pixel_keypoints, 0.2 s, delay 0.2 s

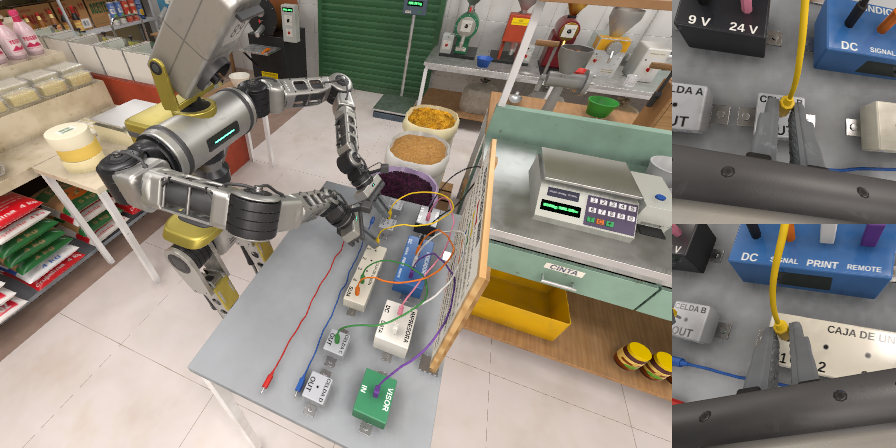R 111 52 920, 69 52 51, 1 69 -72, 12. L 167 -37 1024, 61 75 26, -47 61 -64, 11. Base. Camera 747, 1 -73 -69

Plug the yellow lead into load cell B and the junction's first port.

R509497507536524502536532512 L528443507548488510550483503
